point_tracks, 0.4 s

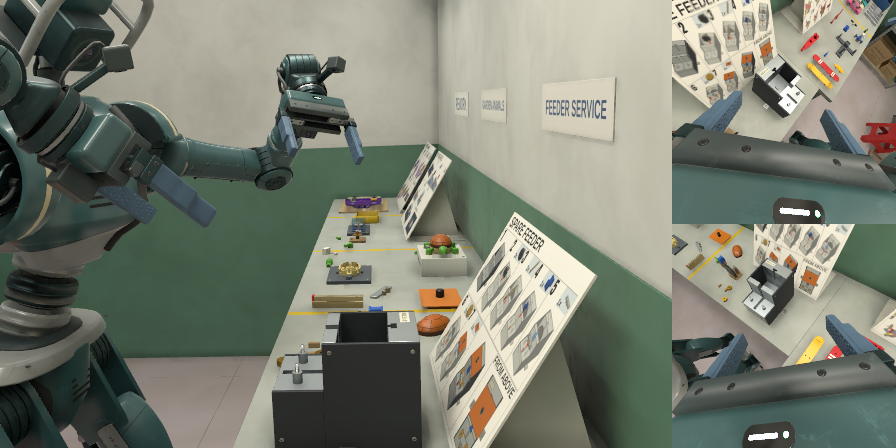R -168 -13 668, 60 56 57, 68 2 -74, 110. L -17 -119 1090, 23 78 -59, -89 -7 -45, 110. Base. Camera 1263, -4 -98 -18
0: (70.3, 135.7, 0.599)
1: (139.6, 209.8, 0.716)
2: (202.9, 211.2, 0.620)
10: (309.5, 102.4, 1.160)
11: (288.5, 146.1, 1.061)
12: (359.2, 155.4, 1.119)
base: (0.000, 0.000, 0.000)

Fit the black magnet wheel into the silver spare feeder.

0: (70.5, 135.9, 0.599)
1: (139.8, 210.0, 0.715)
2: (203.1, 211.4, 0.620)
10: (317.0, 123.3, 1.181)
11: (304.8, 169.8, 1.092)
12: (355.1, 174.4, 1.127)
